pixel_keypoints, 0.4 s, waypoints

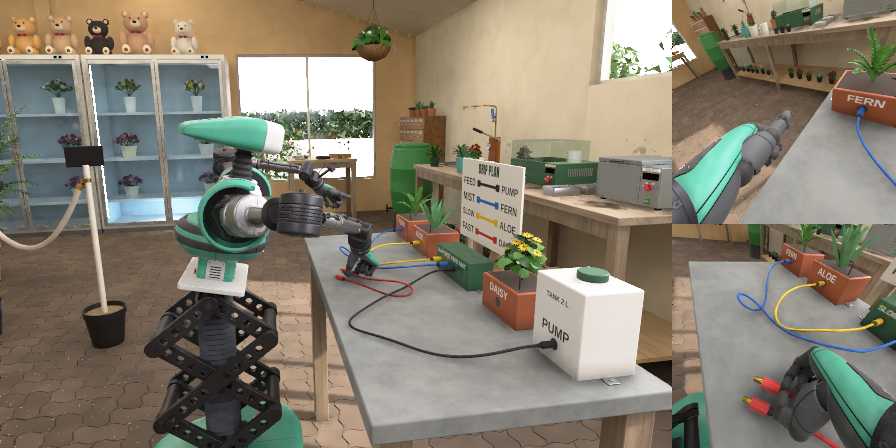R 49 165 1459, -36 85 38, 63 -8 77, 0, tips 18 36 107, 19 52 108, 7 44 68, -10 40 60, -21 40 54. L 9 -53 1956, 35 94 3, -44 19 -88, 0, tips 65 -96 80, 22 -56 84, 5 -57 88, -12 -53 84, -29 -50 73. Base. Camera 1324, -2 -98 -21

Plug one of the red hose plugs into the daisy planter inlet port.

R530518495513568493518566498t501511494i502489494m500501496r500501497l500500498 L491439500t500500500i500499500m500500500r500500500l500501500 B500500500
